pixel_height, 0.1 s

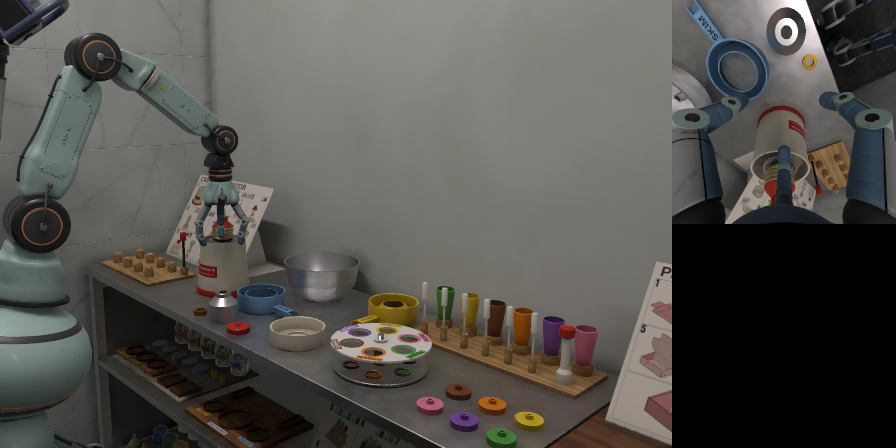R -289 379 1627, 0 100 1, -95 0 31, 89, tips 0 -53 147, 46 26 147, -46 26 147. Base. Camera 567, 0 20 98, 100 -1 0

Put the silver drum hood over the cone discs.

R221254153500499500501t500500500i500501500m500500500 B500500500
